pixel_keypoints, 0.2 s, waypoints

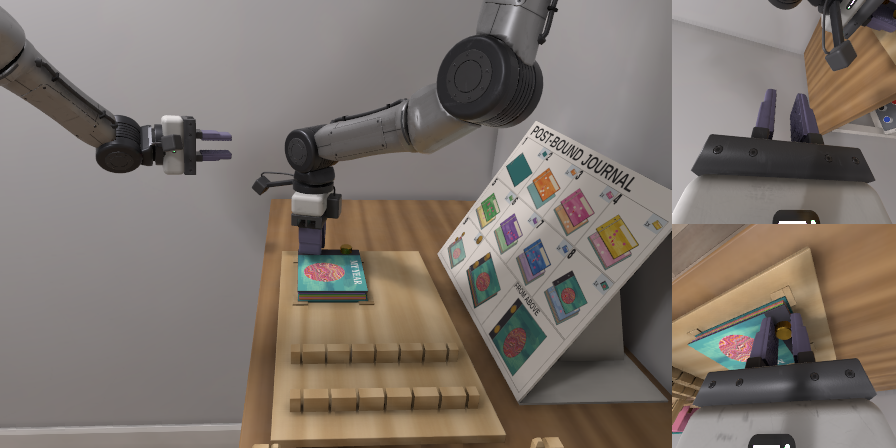R -42 35 977, -3 93 38, 19 -36 91, 19. L -200 -139 979, 94 -4 34, -6 96 28, 21. Base. Camera 452, 3 -93 -38

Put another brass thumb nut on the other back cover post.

R477431500470536494481519506 L317381500 B500500500
